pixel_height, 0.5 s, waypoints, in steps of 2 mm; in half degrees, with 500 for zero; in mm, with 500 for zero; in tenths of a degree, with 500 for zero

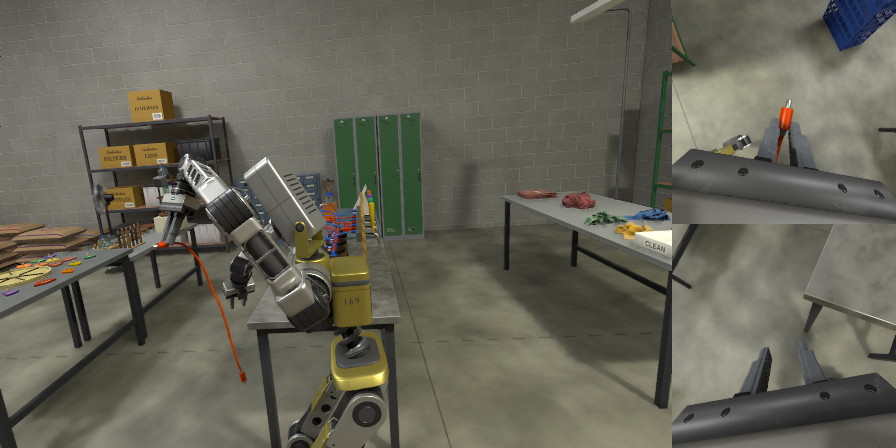R -431 597 1426, -26 86 43, 85 0 53, 36. L -459 222 991, -31 87 -39, -79 0 62, 15. Base. Camera 1500, -2 21 98, 100 7 0

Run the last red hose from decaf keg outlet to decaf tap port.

R237303451 L167239639500500500485 B505500497
